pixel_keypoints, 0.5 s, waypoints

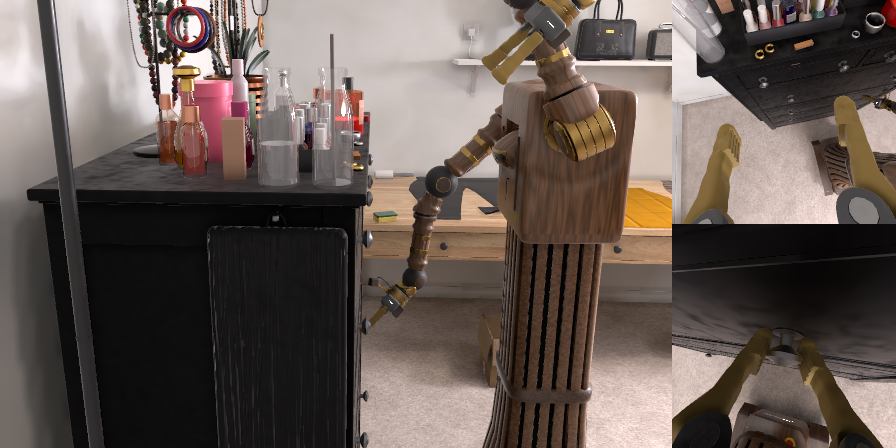R 88 309 1935, -70 71 -9, 5 17 98, 28. L 273 -266 1114, -67 66 34, 6 -40 91, 100. Camera 926, 0 -96 -28

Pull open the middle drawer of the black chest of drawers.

R572612500544655508544654493 L712186501652257501663276501
